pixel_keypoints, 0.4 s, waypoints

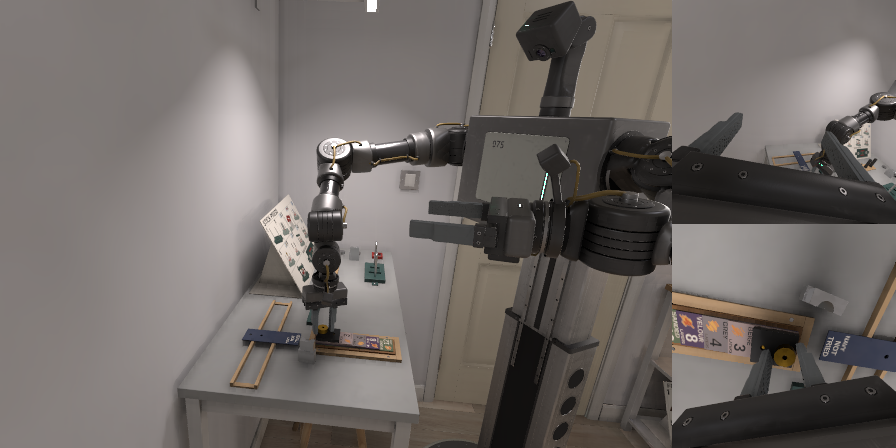R -34 278 944, -5 95 29, -95 5 -32, 34. L 127 -9 475, -91 -10 41, 42 -25 87, 110. Base. Camera 593, 5 -96 -29

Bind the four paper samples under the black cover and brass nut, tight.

R488593500492646513480660487 L691502501
